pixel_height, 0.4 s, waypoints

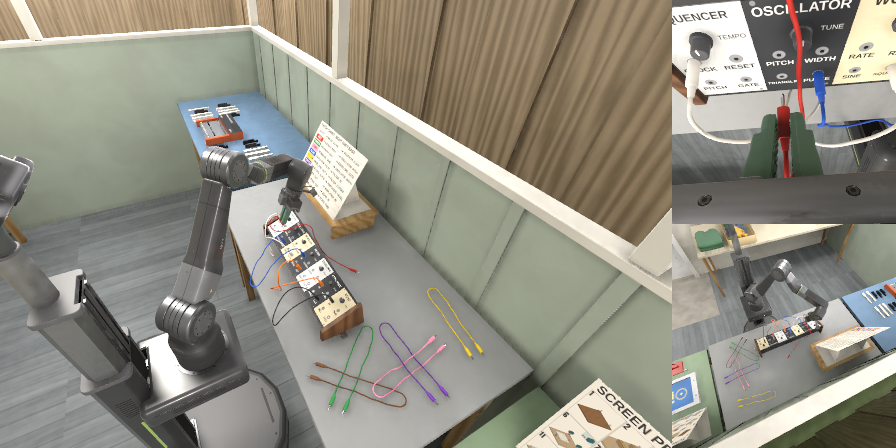R -193 862 1028, -34 92 -18, 47 0 -88, 10. Base. Camera 1012, 2 65 76, 100 -2 0

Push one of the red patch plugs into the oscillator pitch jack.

R285223124500500500491 B500500500
